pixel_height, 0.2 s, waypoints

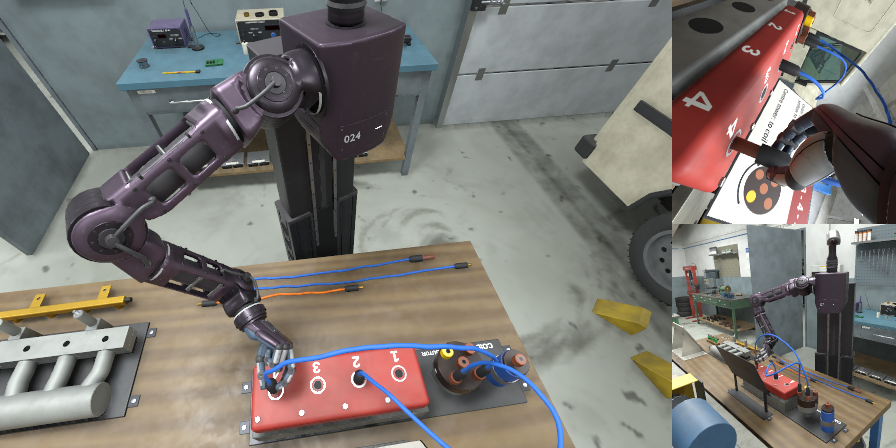R -121 634 132, -2 35 -94, 99 -9 -6, 16, tips 11 22 105, 20 50 105, 5 51 105, -8 36 47, -18 36 43. Base. Camera 803, 0 77 64, 100 1 0

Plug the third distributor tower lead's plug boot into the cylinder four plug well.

R273386137500500500485t510550465i495471483m498475485r500500500l500499500 B500500500
